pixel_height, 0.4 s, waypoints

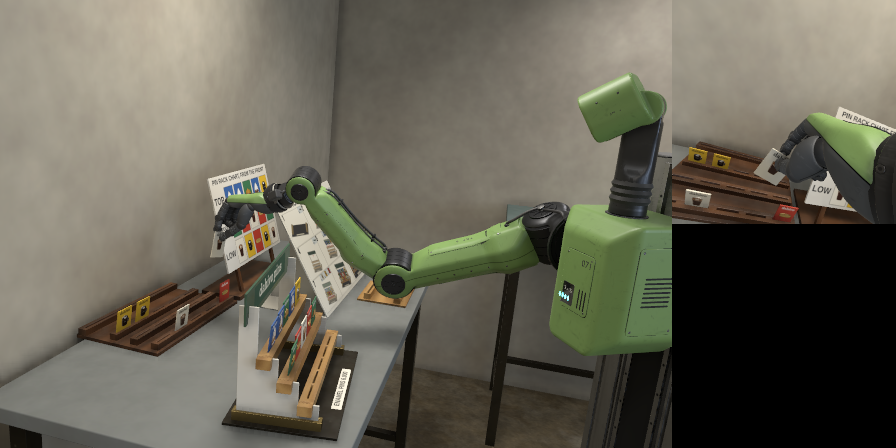R -226 351 1271, -42 91 -3, -78 -35 51, 0, tips 20 49 121, 21 61 126, 5 35 76, -9 33 67. Base. Camera 552, 2 23 97, 100 -7 0

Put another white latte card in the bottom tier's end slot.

R224236202t500506498i500492497m500499501r500499499 B497500542
